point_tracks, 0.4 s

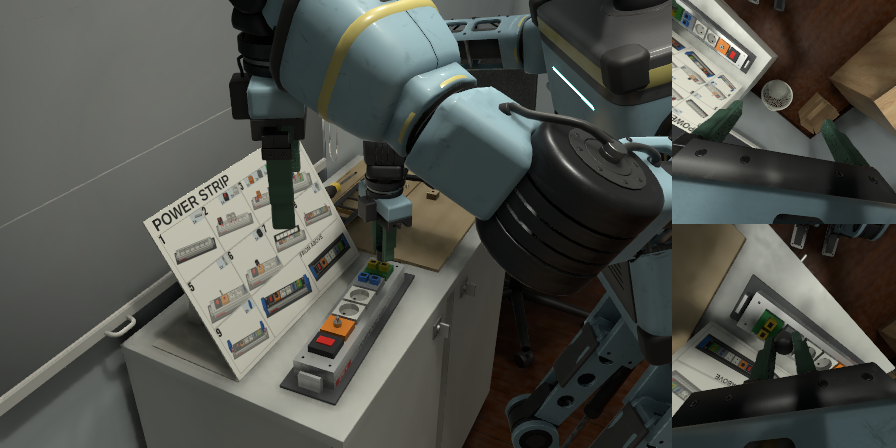R 87 47 1167, 2 86 51, 43 45 -78, 24. L -49 -38 645, 2 86 51, 1 51 -86, 110. Base. Camera 753, -2 -86 -51
0: (383.8, 190.5, 1.106)
1: (376.9, 243.1, 1.184)
2: (388.6, 254.8, 1.150)
10: (278.1, 67.5, 0.583)
11: (282.1, 217.7, 0.589)
12: (289.7, 157.6, 0.700)
base: (0.000, 0.000, 0.000)

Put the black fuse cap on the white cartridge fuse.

0: (356.6, 214.0, 1.037)
1: (352.7, 272.5, 1.104)
2: (360.8, 277.4, 1.091)
10: (278.3, 67.2, 0.583)
11: (282.3, 217.5, 0.589)
12: (289.8, 157.3, 0.700)
